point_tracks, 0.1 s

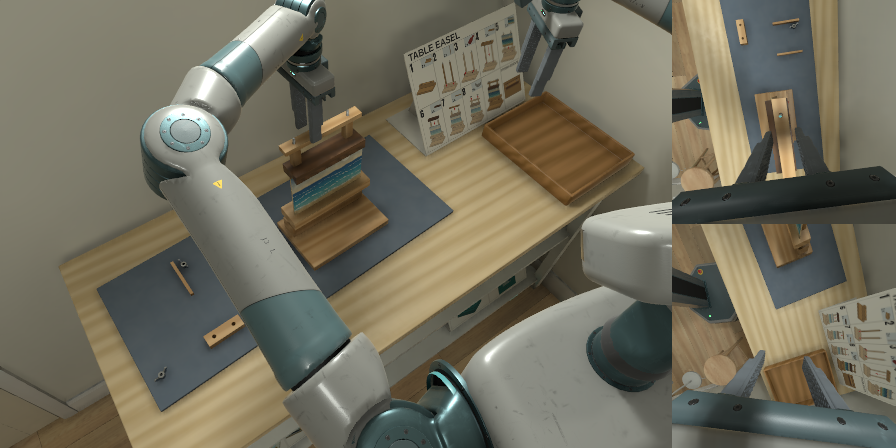R 412 -310 1024, 1 57 82, -13 -81 57, 69. L -58 -197 1001, 0 57 82, -61 -65 45, 41. Base. Camera 1061, -1 -57 -82
0: (548.9, 26.0, 0.926)
1: (536.3, 90.9, 0.999)
2: (521.5, 64.1, 1.050)
10: (303.9, 81.2, 0.902)
11: (298.8, 119.8, 1.015)
12: (315.9, 136.4, 0.987)
base: (0.000, 0.000, 0.000)

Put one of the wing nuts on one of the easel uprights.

0: (549.1, 26.0, 0.926)
1: (536.5, 90.9, 0.999)
2: (521.7, 64.1, 1.049)
10: (289.4, 71.3, 0.872)
11: (281.7, 111.8, 0.986)
12: (307.2, 129.9, 0.956)
base: (0.000, 0.000, -0.001)
